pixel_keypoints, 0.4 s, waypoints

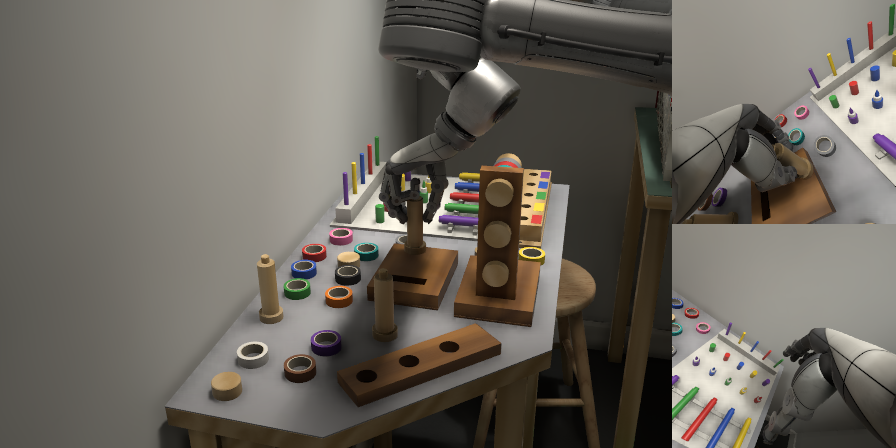R 224 -291 1343, 6 91 42, -95 -9 31, 104, tips 9 -10 133, 25 112 135, 7 113 135, -11 113 131. L 128 -18 1142, 5 91 42, 95 9 -30, 22, tips 15 -30 134, 26 -69 135, 7 -68 136, -11 -45 64. Base. Camera 558, -5 -91 -42

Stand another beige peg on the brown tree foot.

L577356491596465489559460494t498510500i500489500m500487500r500501504 B500500500
